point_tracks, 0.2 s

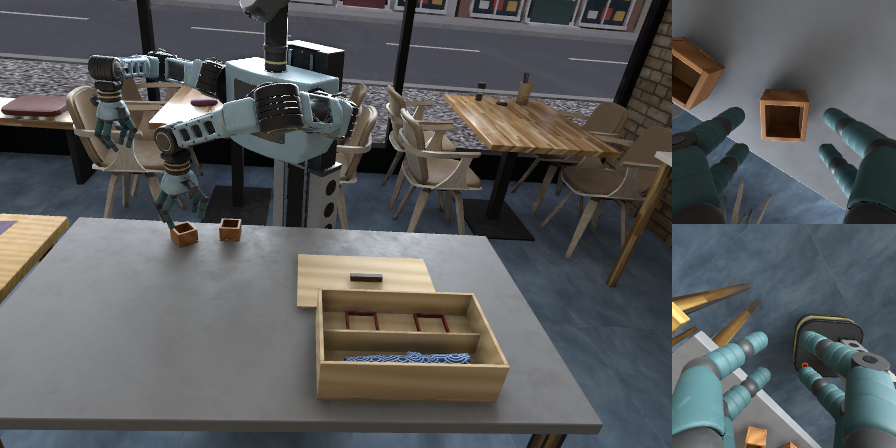R -657 -241 1391, -8 86 50, 53 -39 75, 27, tips 18 -21 131, 19 21 131, -19 21 131, -19 -21 131. L -400 -21 1208, -9 83 55, -74 32 -60, 66, tips 18 41 131, 19 -41 131, -19 -41 131, -19 41 131. Base. Camera 704, 8 -86 -50
0: (110.5, 103.5, 1.330)
1: (110.1, 144.9, 1.373)
2: (123.8, 140.9, 1.409)
3: (0.018, -0.021, 0.131)
4: (0.019, 0.021, 0.131)
5: (-0.019, 0.021, 0.131)
6: (-0.019, -0.021, 0.131)
10: (177.5, 174.2, 1.142)
11: (166.4, 220.2, 1.182)
12: (197.1, 210.1, 1.234)
13: (0.018, 0.041, 0.131)
14: (0.019, -0.041, 0.131)
15: (-0.019, -0.041, 0.131)
16: (-0.019, 0.041, 0.131)
base: (0.000, 0.000, 0.000)

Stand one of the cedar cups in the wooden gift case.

0: (110.7, 103.4, 1.330)
1: (110.3, 144.9, 1.373)
2: (124.0, 140.9, 1.408)
3: (0.018, -0.022, 0.130)
4: (0.019, 0.022, 0.131)
5: (-0.019, 0.022, 0.131)
10: (176.9, 172.4, 1.155)
11: (164.7, 218.5, 1.189)
12: (195.9, 209.9, 1.241)
15: (-0.019, -0.042, 0.131)
